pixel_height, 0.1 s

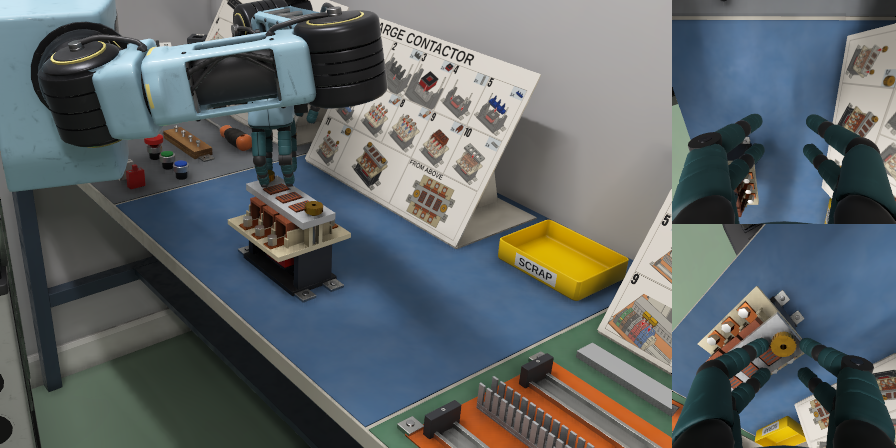R -73 539 1191, 9 100 0, 4 0 100, 31, tips 19 -23 131, 19 24 131, -19 23 131, -19 -23 131. L -63 520 1370, 0 100 0, 81 0 59, 45, tips 19 31 131, 19 -30 131, -19 -30 131, -19 30 131. Base. Camera 681, 1 47 88, 100 -3 0

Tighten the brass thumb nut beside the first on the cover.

R277168142500478500501t500500501i500500500m500499500r500500500 L289115161500500500499t500500500i500500500m500500500r500500500 B500500500
